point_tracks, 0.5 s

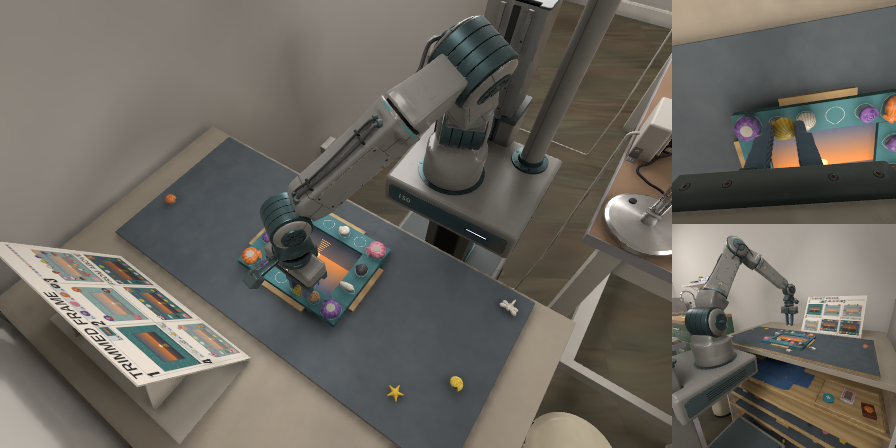R -70 125 860, 4 59 81, -77 -50 40, 24. Base. Camera 864, -4 -58 -82
0: (292.9, 254.0, 0.762)
1: (308.1, 292.1, 0.851)
2: (291.8, 279.6, 0.868)
base: (0.000, 0.000, 0.000)

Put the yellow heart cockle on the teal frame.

0: (269.8, 231.4, 0.793)
1: (279.8, 268.6, 0.885)
2: (278.8, 260.1, 0.896)
